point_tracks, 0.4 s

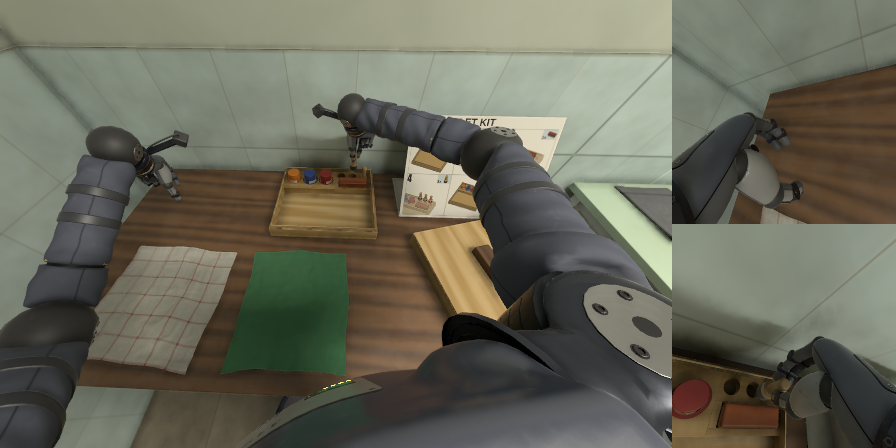R 64 -231 754, 0 62 78, 37 -73 58, 8, tips 15 35 124, 24 59 125, 6 57 125, -11 43 56, -22 42 51. L -445 -95 619, 0 61 79, 55 66 -51, 51, tips 15 -14 124, 24 -79 125, 7 -80 126, -10 -40 66, -21 -40 59. Base. Head -22 52. Camera 584, 0 -62 -79
0: (356.8, 119.3, 0.660)
1: (352.5, 156.7, 0.746)
2: (355.2, 152.1, 0.763)
3: (0.015, 0.035, 0.124)
4: (0.024, 0.059, 0.125)
5: (0.006, 0.057, 0.125)
6: (-0.011, 0.043, 0.056)
7: (-0.022, 0.042, 0.051)
10: (144.8, 151.0, 0.524)
11: (176.5, 196.3, 0.601)
12: (171.6, 181.4, 0.636)
13: (0.015, -0.014, 0.124)
14: (0.024, -0.079, 0.125)
15: (0.007, -0.080, 0.126)
16: (-0.010, -0.040, 0.066)
17: (-0.021, -0.040, 0.059)
base: (0.000, 0.000, 0.000)
head: (-0.390, 0.907)

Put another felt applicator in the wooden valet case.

0: (354.3, 127.4, 0.693)
1: (350.6, 161.5, 0.782)
2: (353.4, 158.5, 0.792)
3: (0.016, 0.046, 0.121)
4: (0.022, 0.053, 0.123)
5: (0.006, 0.051, 0.122)
10: (144.7, 151.1, 0.523)
11: (176.4, 196.3, 0.601)
12: (171.6, 181.4, 0.637)
head: (-0.389, 0.907)
